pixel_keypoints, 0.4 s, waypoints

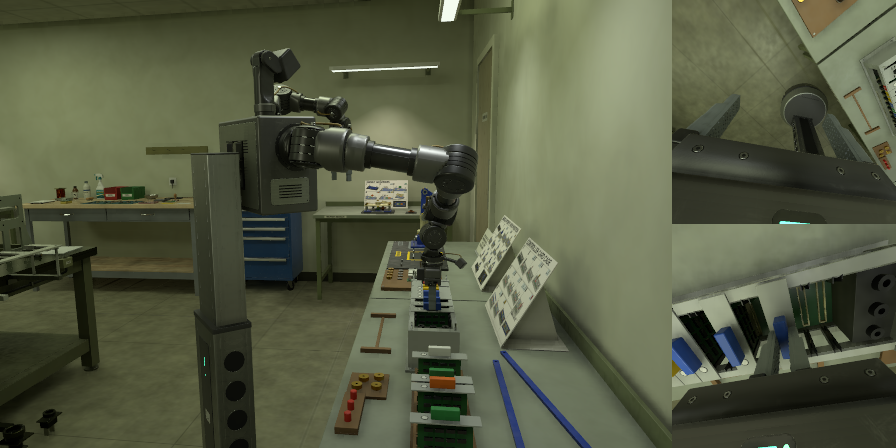R 288 241 1548, 2 99 15, -16 15 -98, 13. L 22 -191 2135, 2 99 15, 49 12 -86, 110. Base. Camera 605, -2 -99 -15

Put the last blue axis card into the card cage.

R595566501594623497595626505 L504386500 B500500500
